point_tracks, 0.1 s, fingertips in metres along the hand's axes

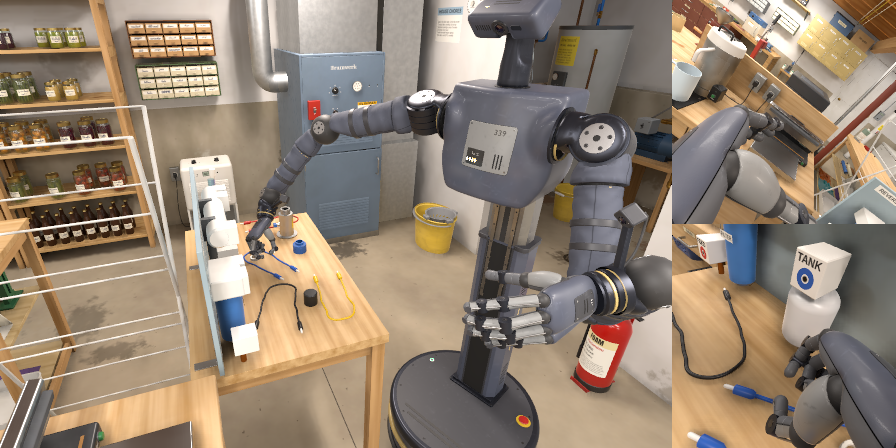R -231 114 1351, 32 94 9, -67 29 -68, 12, tips 17 28 107, 17 66 107, 7 43 74, -10 40 66, -21 39 59. L 208 96 563, -83 0 55, 53 -30 79, 96, tips 15 12 123, 21 -106 124, 4 -106 125, -13 -107 122, -28 -104 102. Base. Camera 766, -1 -89 -45
0: (254.4, 223.3, 1.340)
1: (270.1, 255.3, 1.362)
2: (262.7, 258.6, 1.340)
3 thumb: (0.017, 0.028, 0.107)
4 index: (0.017, 0.066, 0.107)
5 middle: (0.007, 0.043, 0.074)
6 ring: (-0.010, 0.040, 0.066)
7 little: (-0.021, 0.039, 0.059)
10: (583.6, 300.6, 0.497)
11: (492.1, 274.5, 0.610)
12: (472.6, 310.8, 0.517)
13 thumb: (0.015, 0.012, 0.123)
14 index: (0.021, -0.106, 0.124)
15 middle: (0.004, -0.106, 0.125)
16 ring: (-0.013, -0.107, 0.122)
17 little: (-0.028, -0.104, 0.102)
base: (0.000, 0.000, 0.000)

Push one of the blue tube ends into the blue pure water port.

0: (254.7, 224.0, 1.340)
1: (270.3, 255.9, 1.362)
2: (262.9, 259.2, 1.341)
4 index: (0.018, 0.066, 0.107)
5 middle: (0.007, 0.044, 0.074)
6 ring: (-0.010, 0.040, 0.065)
10: (583.8, 300.8, 0.497)
11: (492.3, 274.6, 0.609)
12: (472.8, 311.0, 0.517)
